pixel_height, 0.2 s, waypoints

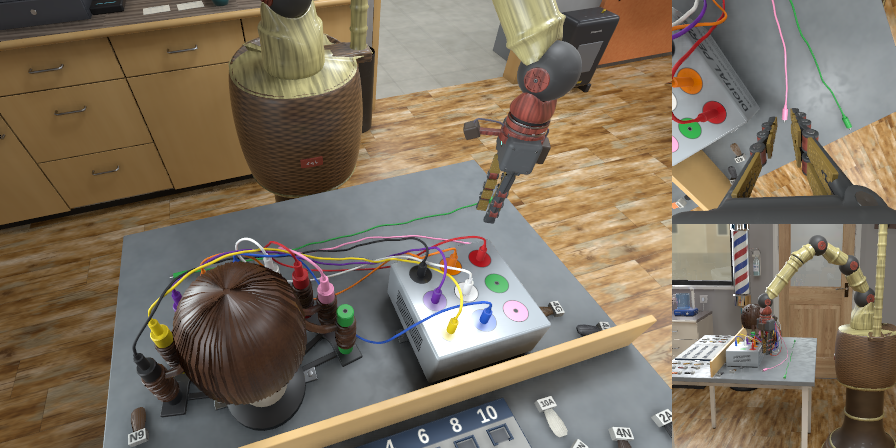R 289 555 544, -4 100 -2, 21 2 98, 22. Base. Camera 674, -2 74 68, 100 2 0

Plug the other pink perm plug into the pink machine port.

R487216096501512493500 B500500500
